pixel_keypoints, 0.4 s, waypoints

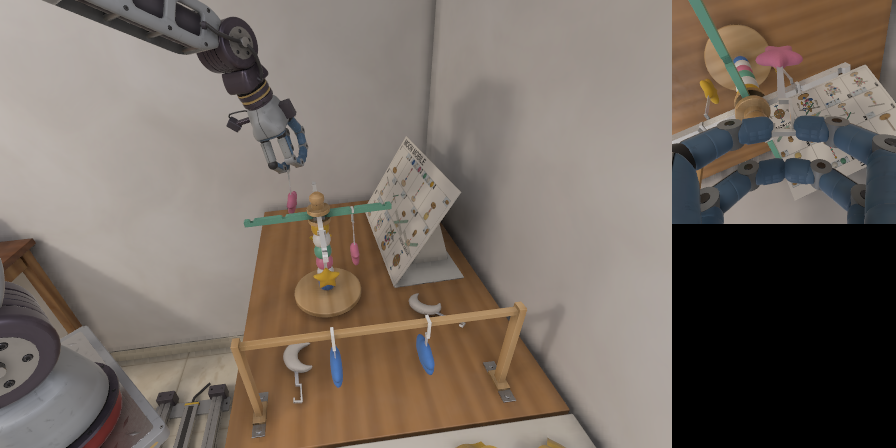R -84 -132 723, 38 63 68, 11 -76 64, 13, tips 19 -14 131, 18 15 131, -18 6 130, -18 -6 130. Base. Camera 1382, -8 -84 -53

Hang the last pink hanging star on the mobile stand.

R421401600456464568455458560t500504498i500494497m500495498r500506497 B500500500
